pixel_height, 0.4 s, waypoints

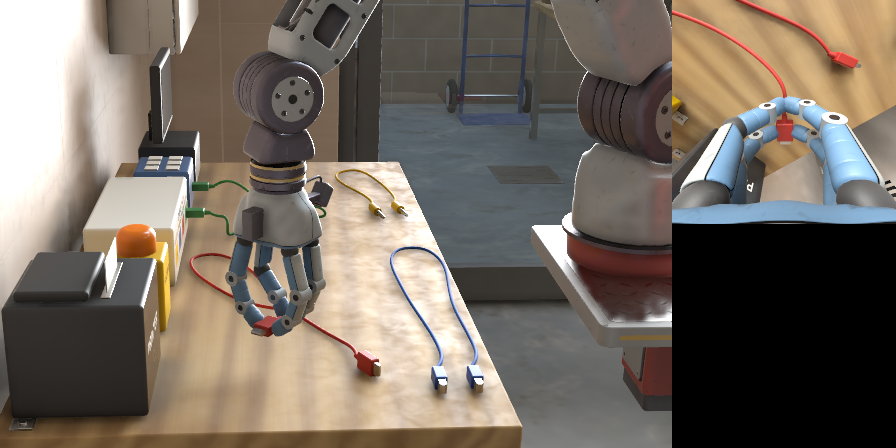R -58 467 1045, -1 100 0, 82 0 -57, 0, tips 18 -3 146, 18 6 146, -18 16 145, -18 -14 145. Base. Camera 536, 0 32 95, 100 -1 0

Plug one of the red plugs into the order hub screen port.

R311334070500492500501t500536471i500452455m500453465r500547464 B518501462
